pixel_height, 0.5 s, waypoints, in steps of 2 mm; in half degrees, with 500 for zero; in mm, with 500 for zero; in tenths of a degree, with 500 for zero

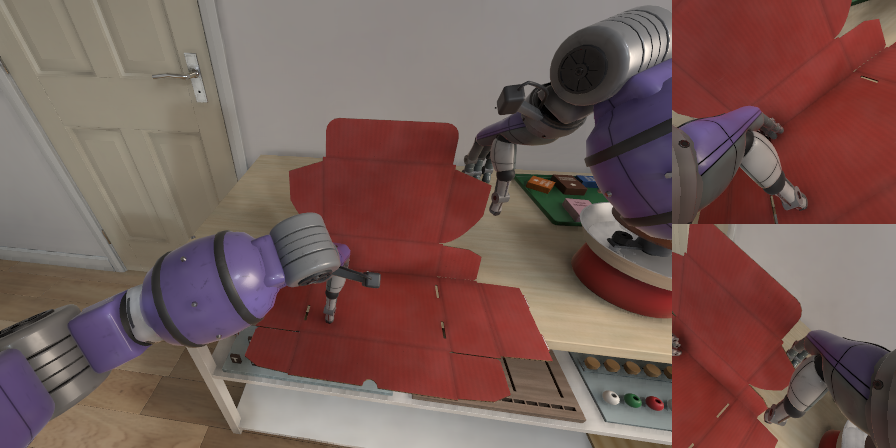R 234 236 406, 0 100 -4, -5 4 100, 73, tips 15 3 125, 21 91 125, 4 90 125, -12 91 122. L 0 421 361, 0 100 2, -20 2 -98, 96, tips 16 7 123, 21 -106 124, 4 -105 126, -13 -107 122. Base. Camera 1198, 0 59 80, 100 0 0

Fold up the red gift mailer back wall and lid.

R466183468496505500499t500500500i500499500m500500500r500500500 L334294383496501501499t500500500i500500500m501495500 B500500500
